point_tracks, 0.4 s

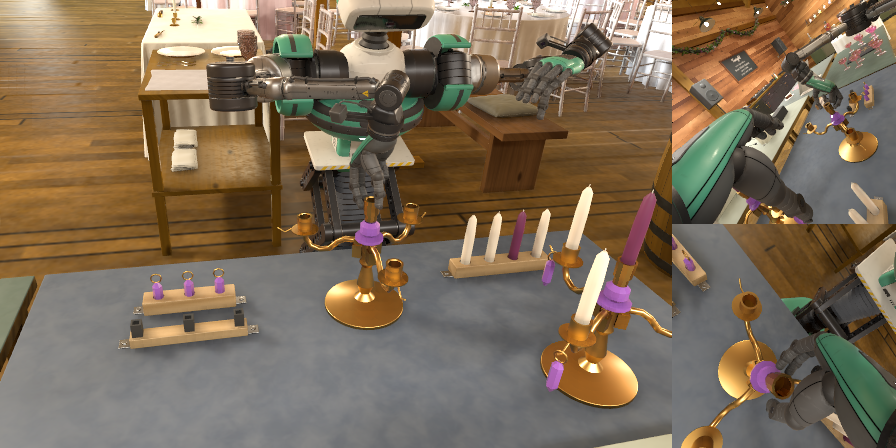R 68 -43 1046, 15 98 13, -44 -6 90, 38, tips 15 20 124, 24 74 125, 7 73 125, -10 41 66, -22 39 59. L 418 -252 1152, -41 91 12, 61 17 77, 96, tips 15 12 123, 21 -106 124, 4 -106 125, -13 -107 122, -28 -104 102. Base. Camera 716, 4 -87 -49
0: (361.2, 138.8, 1.030)
1: (377.9, 201.1, 1.020)
2: (363.0, 200.6, 1.072)
3: (0.015, 0.020, 0.124)
4: (0.024, 0.074, 0.125)
5: (0.007, 0.073, 0.125)
6: (-0.010, 0.041, 0.066)
7: (-0.022, 0.039, 0.059)
10: (556.9, 51.4, 1.137)
11: (540.0, 113.5, 1.196)
12: (521.9, 94.9, 1.107)
13: (0.015, 0.012, 0.123)
14: (0.021, -0.106, 0.124)
15: (0.004, -0.106, 0.125)
16: (-0.013, -0.107, 0.122)
17: (-0.028, -0.104, 0.102)
base: (0.000, 0.000, 0.000)

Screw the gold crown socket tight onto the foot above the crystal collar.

0: (352.2, 141.4, 1.014)
1: (382.7, 199.4, 1.026)
2: (358.1, 202.3, 1.064)
6: (-0.010, 0.041, 0.065)
10: (556.8, 51.3, 1.137)
11: (539.9, 113.4, 1.197)
12: (521.8, 94.8, 1.107)
